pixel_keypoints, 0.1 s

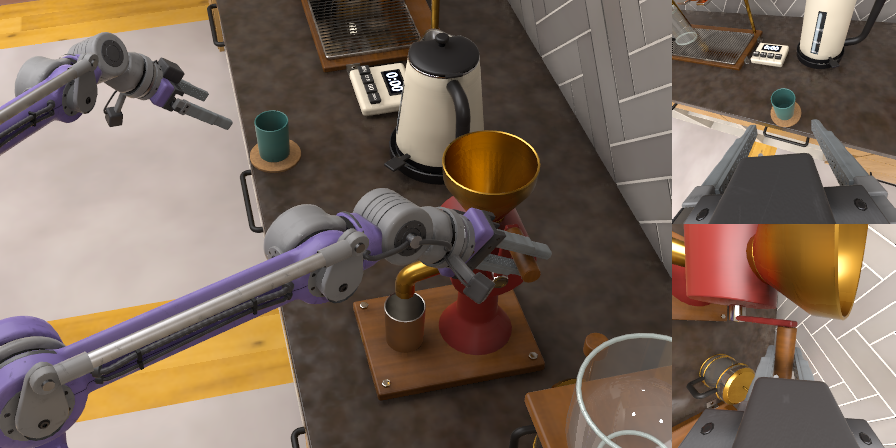R 244 45 1247, 77 18 62, 56 -66 -50, 24. L -208 -194 1683, 63 22 74, 51 60 -62, 80. Camera 1204, -4 -70 -71

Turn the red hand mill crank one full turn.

R617529497673568497694538499 L322291500389350500363304500
